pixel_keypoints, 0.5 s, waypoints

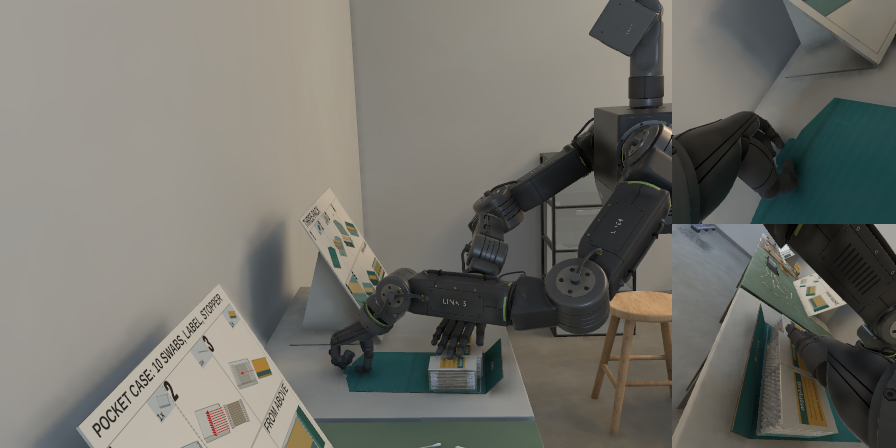R 250 241 1337, -1 100 8, -54 6 -84, 25, tips 47 87 62, 22 122 80, 9 128 86, -15 122 82, -34 103 71. L 28 275 1344, -2 98 18, 87 11 -48, 8, tips 14 -26 90, 14 -57 92, 5 -36 62, -8 -33 55, -18 -33 50. Base. Camera 532, -7 -98 -19

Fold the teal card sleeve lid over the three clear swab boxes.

R634601500636693498630699507t501500500i500500500m495486513r500500500 L511621501519716499508715498t500501501i501509497m500500500r500500499l500500500 B500500500
